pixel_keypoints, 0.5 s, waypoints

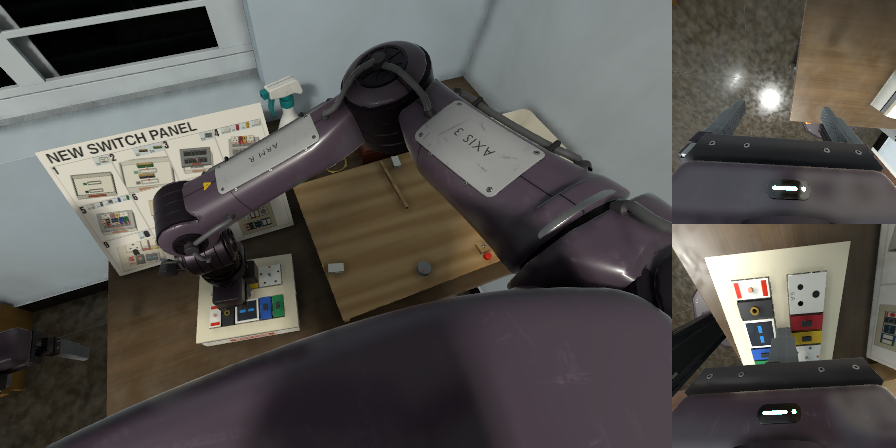R -187 139 637, 0 50 87, -16 -86 49, 0. L -490 238 520, 0 50 87, 94 -30 17, 110. Base. Head -20 60. Camera 698, 0 -50 -87

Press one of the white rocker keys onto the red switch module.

R388563479406606480406588485 L140698500250690500164734500 B500500500
